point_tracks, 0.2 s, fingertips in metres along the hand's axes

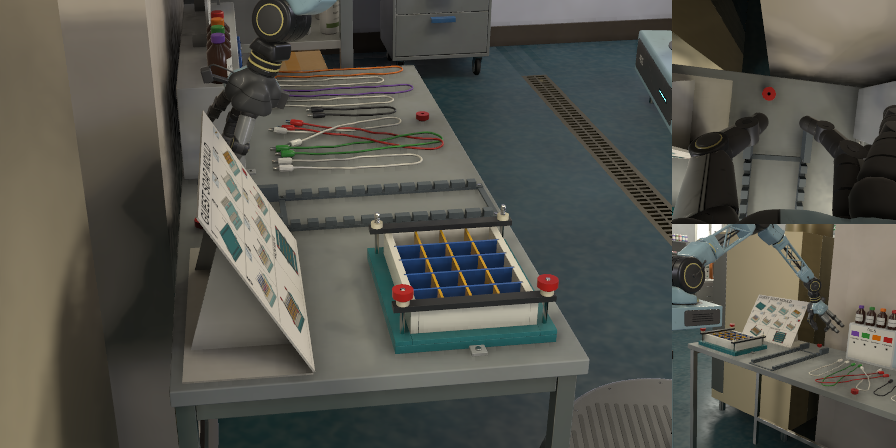R -203 -130 1899, -39 83 40, -17 -49 86, 42, tips 0 -34 176, 30 125 157, 0 32 178, -30 122 159. Base. Camera 1736, -2 -90 -44
0: (249.2, 96.6, 1.851)
1: (227.6, 160.4, 1.872)
2: (225.1, 146.1, 1.925)
3 thumb: (0.000, -0.034, 0.176)
4 index: (0.030, 0.125, 0.157)
5 middle: (0.000, 0.032, 0.178)
6 ring: (-0.030, 0.122, 0.159)
base: (0.000, 0.000, 0.000)

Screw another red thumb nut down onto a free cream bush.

0: (232.5, 120.9, 1.853)
1: (210.2, 184.0, 1.875)
2: (208.3, 169.0, 1.928)
6 ring: (-0.030, 0.126, 0.155)
